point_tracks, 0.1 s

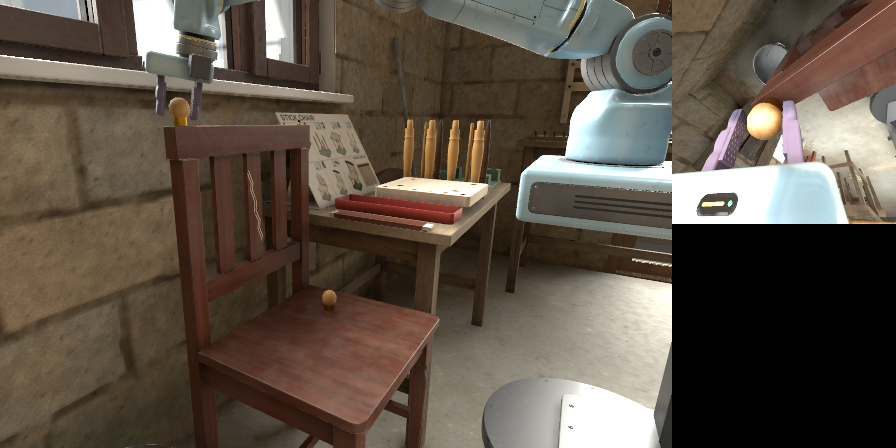R -253 -195 704, -19 93 30, 83 -1 56, 43. Camera 892, 1 -97 -25
0: (196.0, 37.5, 0.668)
1: (170.7, 108.5, 0.686)
2: (208.1, 113.8, 0.721)

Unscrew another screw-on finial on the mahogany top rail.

0: (196.5, 36.8, 0.664)
1: (171.1, 107.7, 0.691)
2: (209.1, 114.5, 0.701)
